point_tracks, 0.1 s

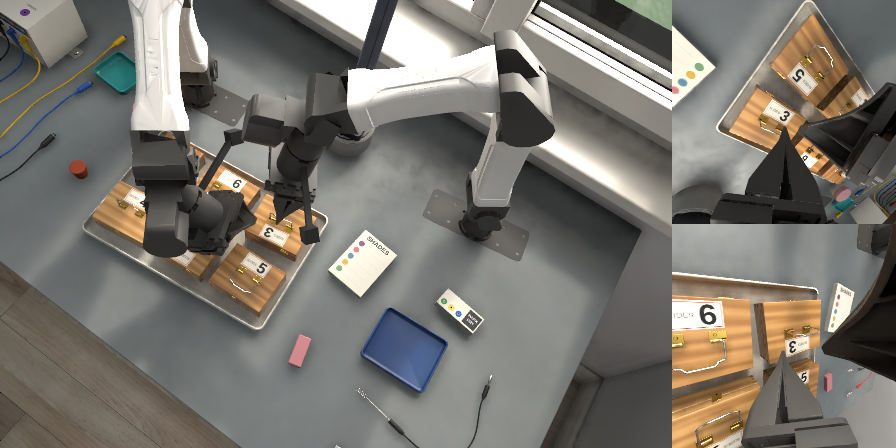R -142 -10 923, 47 45 76, 85 1 -53, 0. L -94 -9 895, -34 47 82, -94 -15 -31, 0. Camera 913, 10 -41 -91
0: (204.0, 181.3, 0.832)
1: (246.1, 217.3, 0.928)
2: (255.2, 217.3, 0.918)
10: (298.6, 178.3, 0.797)
11: (271.5, 216.5, 0.892)
12: (283.3, 218.4, 0.898)

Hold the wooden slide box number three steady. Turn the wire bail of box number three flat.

0: (205.1, 184.7, 0.841)
1: (246.8, 220.1, 0.937)
2: (255.8, 220.1, 0.927)
10: (296.8, 182.2, 0.804)
11: (270.8, 219.3, 0.900)
12: (282.6, 221.4, 0.905)
